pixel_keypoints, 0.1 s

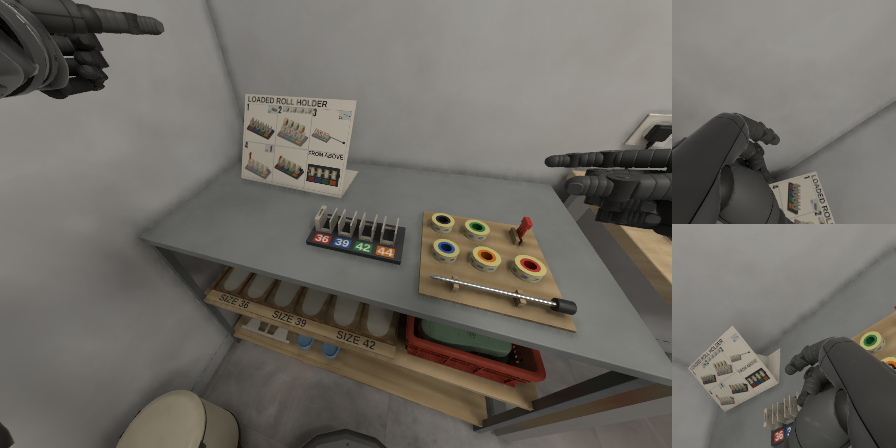R 229 -51 218, -85 -18 50, 53 -40 75, 59, tips 15 -4 124, 16 96 125, 6 44 75, -10 41 66, -21 39 60. L -263 -228 266, 29 -59 75, 96 12 -27, 72, tips 15 12 123, 15 -105 124, 6 -44 75, -10 -40 66, -21 -39 60. Base. Camera 1267, -4 -74 -67

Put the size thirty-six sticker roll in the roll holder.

R904421550737450594722419544t500505500i500494500m500500500r500500500l500500500 L131201499305206502254219498t500500500i500500501m500500500r500500501l500500500 B500500500
